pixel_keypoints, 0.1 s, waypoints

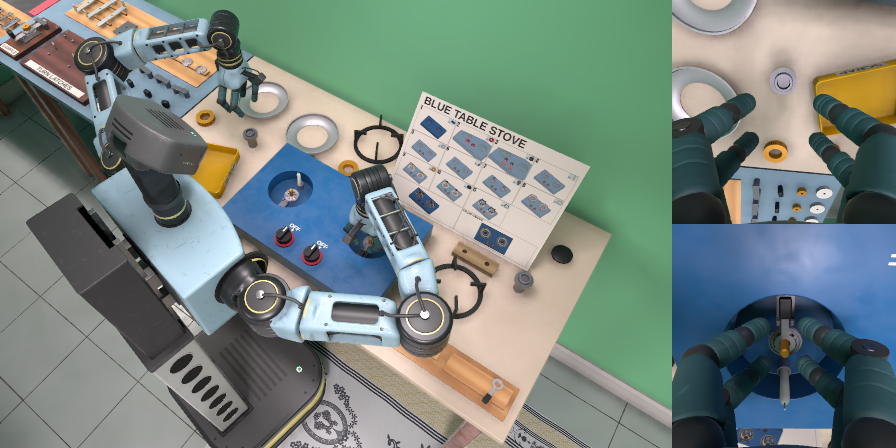R 75 36 1203, 3 53 85, -82 -47 32, 21, tips 19 -18 131, 19 19 132, -19 18 131, -19 -18 131. L -246 -317 1331, 3 53 85, -48 75 -46, 45, tips 19 31 131, 19 -30 131, -19 -30 131, -19 30 131. Base. Camera 1120, -3 -53 -85

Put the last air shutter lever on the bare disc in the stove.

R539474458546525460529509463t500500500i500500500m500501500r500500500 L396264500398332499413305501i500499500m500500500r500499500 B500500500
